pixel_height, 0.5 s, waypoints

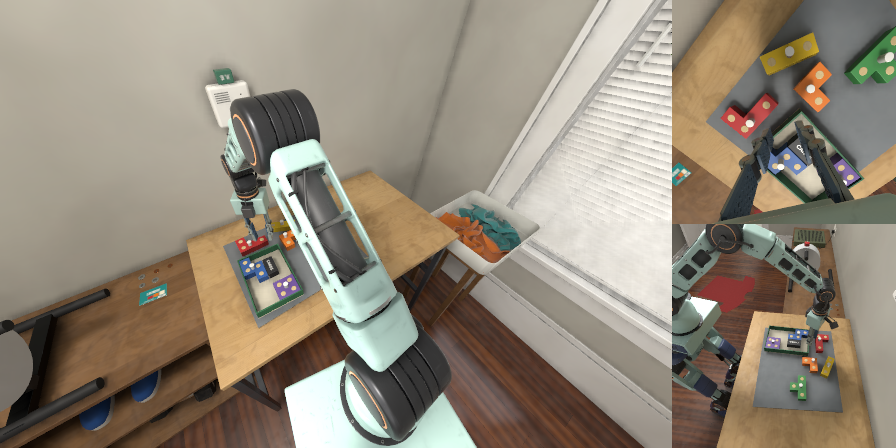R -262 593 530, -1 100 -1, 100 1 5, 40. Base. Camera 703, 0 71 70, 100 0 0

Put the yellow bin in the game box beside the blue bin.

R279212096501504501500 B500500500
